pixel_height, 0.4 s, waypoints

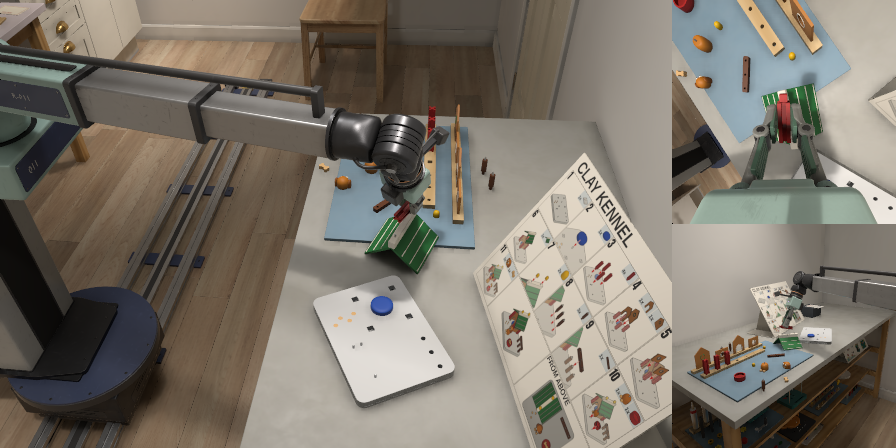R 110 708 866, 15 87 46, 75 20 -63, 15. Camera 826, -3 66 75, 100 4 0

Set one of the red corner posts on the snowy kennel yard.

R402215115526561517494
